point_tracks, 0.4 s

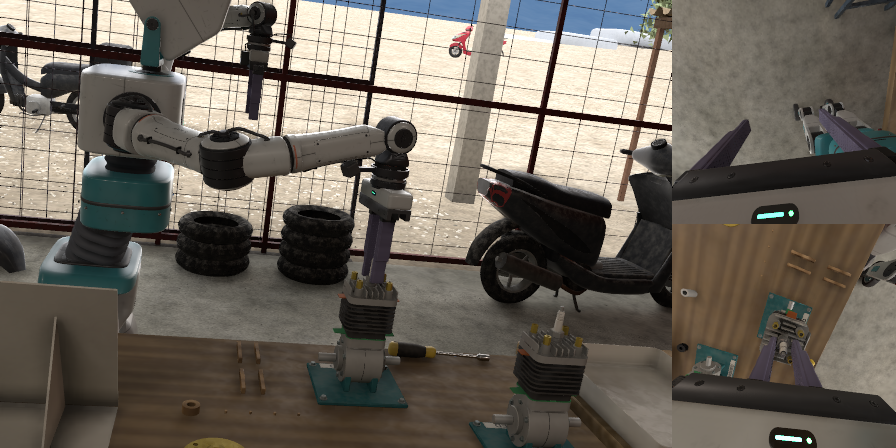R 69 91 1365, -14 96 24, -35 -27 90, 29. L -229 -303 2000, -14 96 24, 18 26 -95, 128. Base. Camera 638, 14 -96 -24
0: (382.3, 209.6, 1.337)
1: (377.2, 276.5, 1.343)
2: (366.9, 267.8, 1.387)
10: (255.6, 66.6, 1.971)
11: (252.6, 114.7, 1.929)
12: (249.0, 108.2, 2.070)
base: (0.000, 0.000, 0.000)

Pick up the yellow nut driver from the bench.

0: (386.8, 182.8, 1.325)
1: (381.7, 250.4, 1.332)
2: (371.2, 242.4, 1.375)
10: (255.5, 66.5, 1.971)
11: (252.5, 114.6, 1.930)
12: (248.8, 108.1, 2.070)
